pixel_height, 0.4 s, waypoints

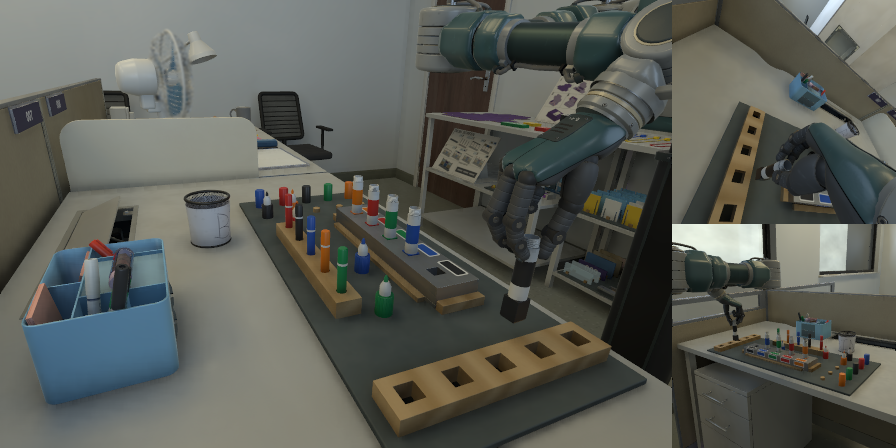R 212 168 380, 0 100 0, -99 0 -10, 11, tips 15 36 125, 22 62 124, 4 62 123, -10 40 66, -22 39 59. Base. Camera 304, 1 36 93, 100 -3 0

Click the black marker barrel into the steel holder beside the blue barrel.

R473213142500500500489t500518494i499492497m501492496l500500500 B500500500
